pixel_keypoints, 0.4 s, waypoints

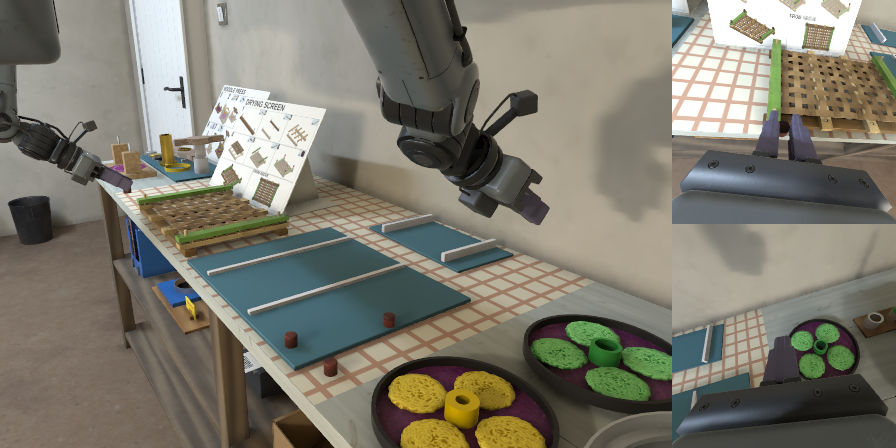R 264 -17 671, 74 42 52, 43 30 -85, 0. L -530 -103 1274, 73 41 54, 46 29 -84, 18. Base. Camera 418, 0 -94 -33

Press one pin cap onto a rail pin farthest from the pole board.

R644415500 L241403508289438515288435503 B500500500
